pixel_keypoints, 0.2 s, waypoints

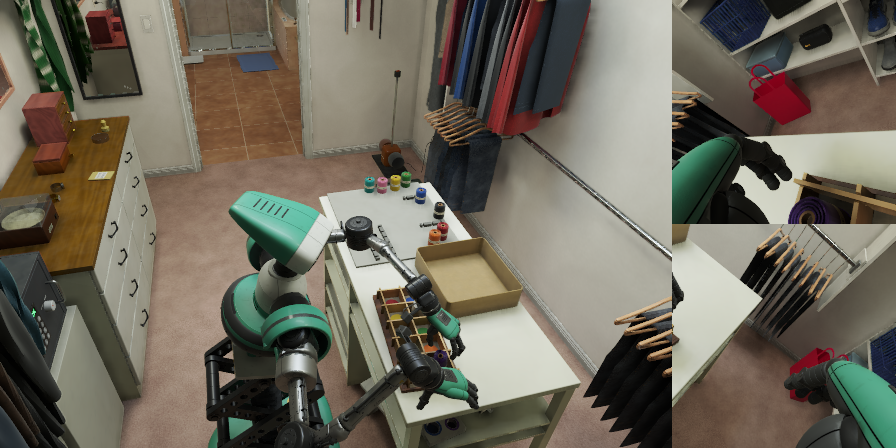R 255 416 1128, 0 80 60, 97 -14 19, 96, tips 15 -12 123, 21 106 124, 4 106 125, -13 107 122, -28 104 102. L 323 380 1454, 4 79 61, -81 -34 48, 59, tips 15 -10 124, 24 -84 125, 6 -84 125, -10 -41 66, -21 -39 59. Base. Camera 1293, 0 -80 -60

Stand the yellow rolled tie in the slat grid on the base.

R614714500 L610636488593665490619685487t500500500i500500500m500500500r500500499l500500500 B500500500
